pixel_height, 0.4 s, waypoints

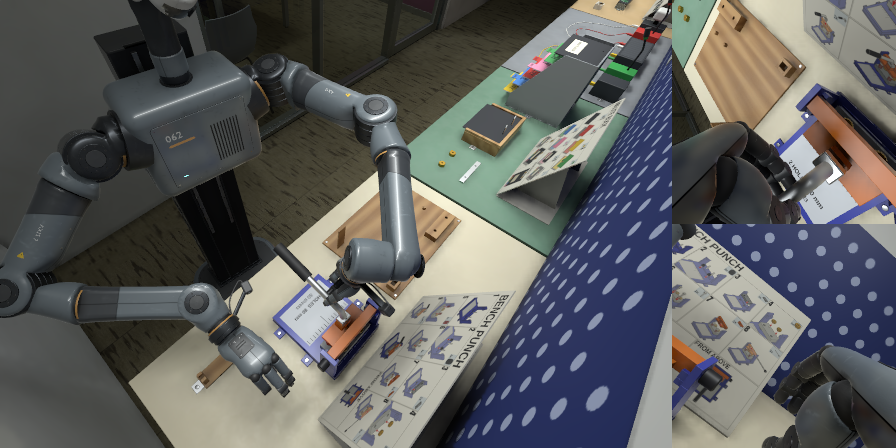R -89 742 154, 38 87 -33, 65 -50 -57, 34, tips 17 21 124, 26 72 125, 6 72 124, -13 40 67. L 18 708 315, -58 79 -22, -43 -52 -74, 10, tips 16 -33 123, 25 -59 124, 6 -59 125, -13 -42 57. Base. Camera 874, 3 80 59, 100 -4 0

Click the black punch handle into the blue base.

R277377132500500500499t500501500i500500500m500500500r500500500 L331298159500500500490t505471488i499516494m500516491r500501500
